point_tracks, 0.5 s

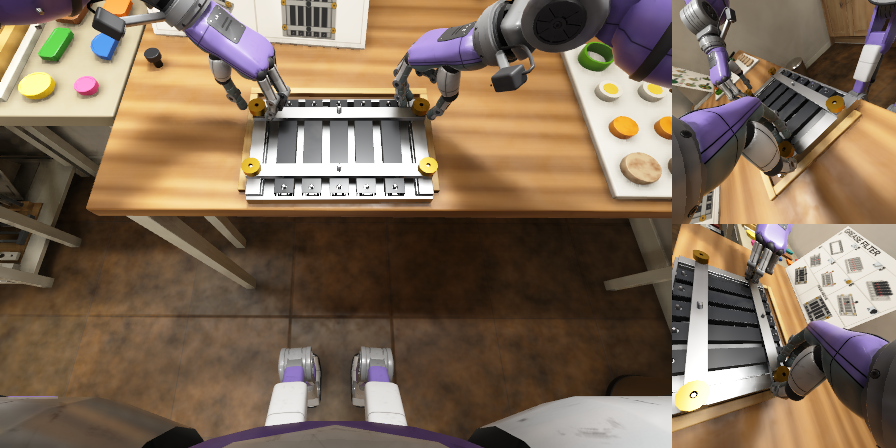R 133 -191 487, 1 36 93, -77 -59 24, 33, tips 15 22 124, 24 70 125, 6 71 125, -10 40 65. L -127 -189 485, -1 37 93, -97 -23 8, 33, tips 15 -23 124, 24 -71 125, 6 -71 125, -10 -40 65. Base. Head 0 69. Camera 434, 0 -36 -93
0: (441.8, 32.3, 0.375)
1: (432.3, 111.7, 0.480)
2: (404.3, 95.2, 0.493)
3: (0.015, 0.022, 0.124)
4: (0.024, 0.070, 0.125)
5: (0.006, 0.071, 0.125)
6: (-0.010, 0.040, 0.065)
10: (232.0, 33.1, 0.374)
11: (239.6, 101.3, 0.487)
12: (271.0, 107.8, 0.483)
13: (0.015, -0.023, 0.124)
14: (0.024, -0.071, 0.125)
15: (0.006, -0.071, 0.125)
16: (-0.010, -0.040, 0.065)
base: (0.000, 0.000, 0.000)
head: (-0.001, 1.200)

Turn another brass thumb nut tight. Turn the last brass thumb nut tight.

0: (444.8, 31.2, 0.373)
1: (436.0, 103.5, 0.485)
2: (402.3, 101.7, 0.486)
5: (0.006, 0.070, 0.125)
10: (232.1, 33.5, 0.373)
11: (239.6, 109.3, 0.482)
12: (271.5, 99.7, 0.489)
14: (0.024, -0.070, 0.125)
15: (0.006, -0.070, 0.126)
16: (-0.010, -0.040, 0.066)
